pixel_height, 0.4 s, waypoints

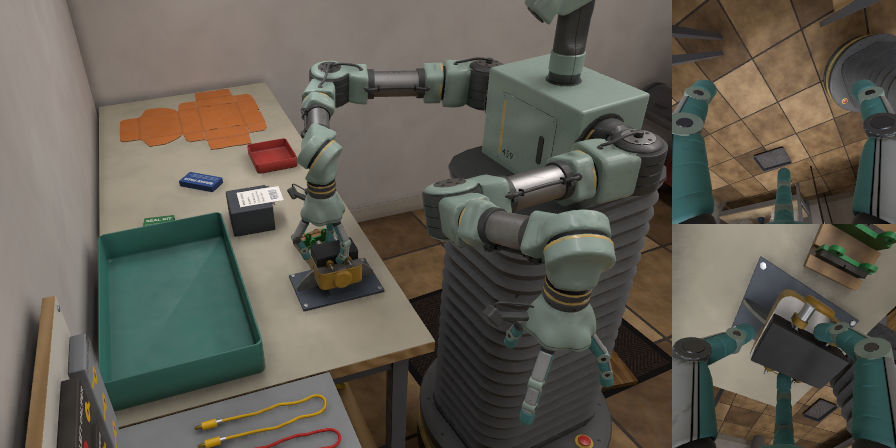R -54 798 1095, 0 100 0, 95 0 31, 69, tips 0 -43 147, 37 22 147, -37 21 147. L 282 686 614, 0 100 0, -43 0 90, 142, tips 0 82 147, 71 -41 147, -71 -41 147. Base. Camera 903, -2 55 83, 100 4 0

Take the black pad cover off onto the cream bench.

R324249103500500500493t500506500i496497500m505498500 L547376217 B500500500
